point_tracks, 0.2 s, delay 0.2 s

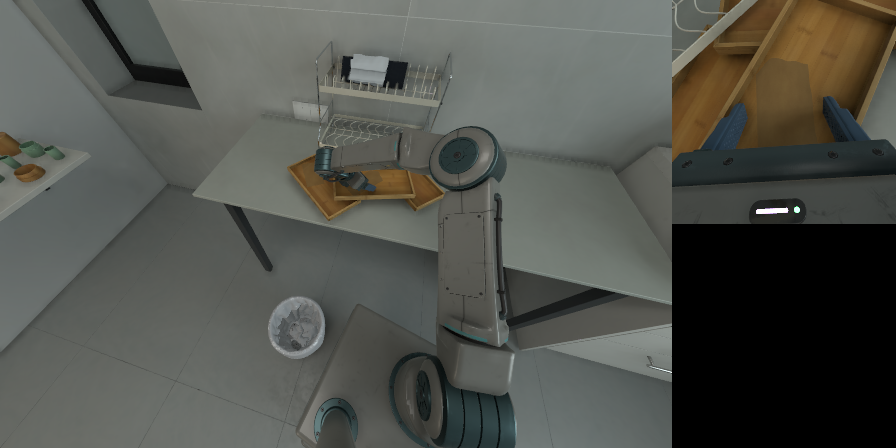R 102 -160 805, 56 4 83, 55 73 -41, 84. Base. Head 29 55. Camera 1414, 0 -58 -82
0: (346.0, 170.5, 0.706)
1: (354.9, 169.2, 0.827)
2: (372.4, 188.1, 0.784)
base: (0.000, 0.000, 0.000)
head: (0.504, 0.956)

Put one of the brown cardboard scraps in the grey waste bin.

0: (345.6, 171.3, 0.707)
1: (358.5, 174.1, 0.818)
2: (367.9, 184.2, 0.795)
head: (0.502, 0.956)
